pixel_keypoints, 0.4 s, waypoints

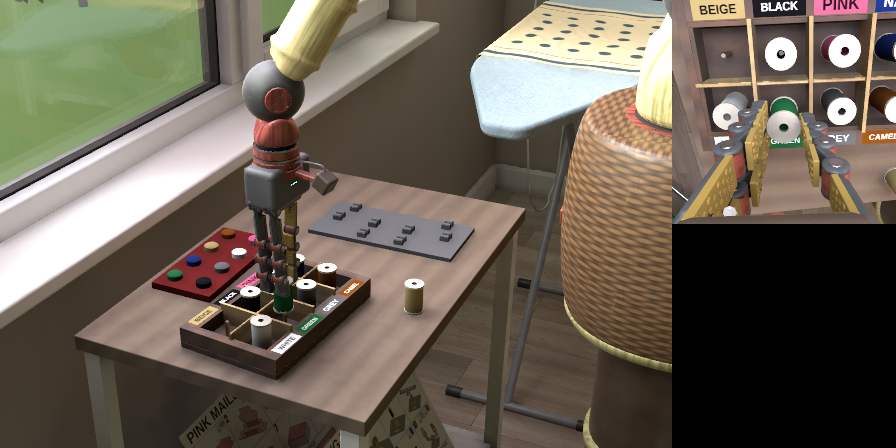R -77 73 1429, 2 90 44, 52 -39 76, 27. Camera 1541, -1 -90 -44

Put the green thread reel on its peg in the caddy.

R443468502439589504454572500
